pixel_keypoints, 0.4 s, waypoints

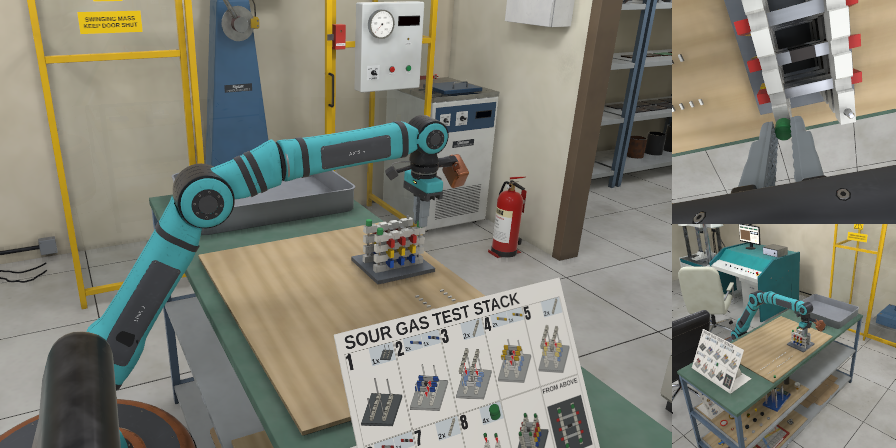R 216 -9 1588, -1 92 39, -42 -36 83, 15. Base. Camera 758, 1 -92 -39

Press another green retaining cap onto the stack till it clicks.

R586427500587498497578489503 B500500500
